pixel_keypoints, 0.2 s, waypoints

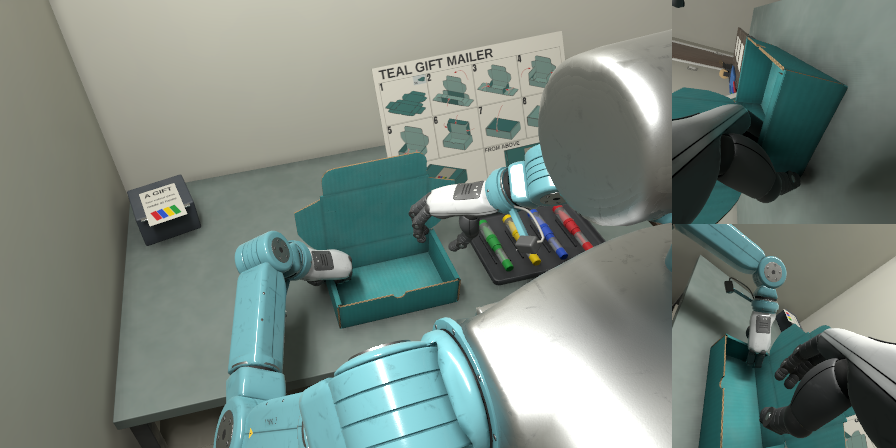R 162 24 918, -9 58 81, -93 -35 15, 35, tips 15 22 124, 21 72 125, 4 72 125. L -13 103 1082, -4 31 95, -97 21 -11, 4, tips 13 -36 123, 21 -55 123, 5 -55 126. Base. Camera 1666, -7 -74 -67

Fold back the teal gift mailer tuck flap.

R618436485614527479579501485t500501500i500500500m500500500 L494564509487589508496587507t504481493i500506498m500511495 B500500500
